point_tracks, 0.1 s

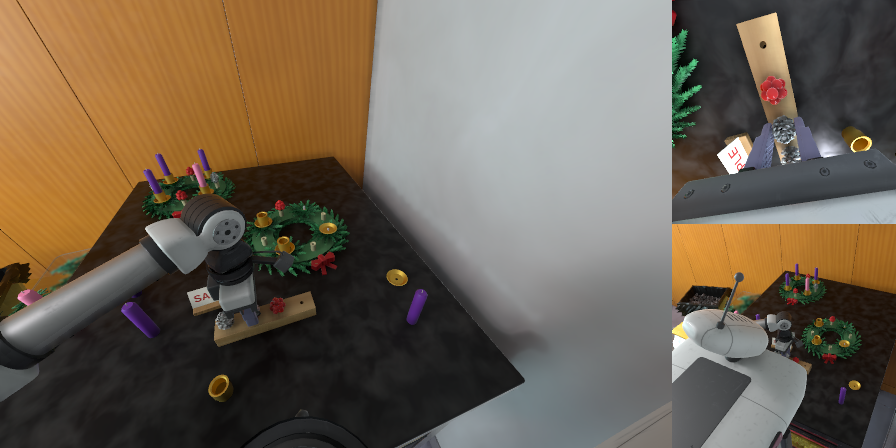R -169 173 457, 0 79 61, 34 58 -74, 29. Base. Head -18 38. Camera 470, 0 -79 -62
0: (233.8, 270.1, 0.384)
1: (249.4, 300.1, 0.475)
2: (251.0, 321.2, 0.439)
base: (0.000, 0.000, 0.000)
head: (-0.318, 0.665)

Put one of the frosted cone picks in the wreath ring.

0: (230.6, 261.7, 0.372)
1: (247.3, 294.9, 0.462)
2: (248.6, 314.4, 0.429)
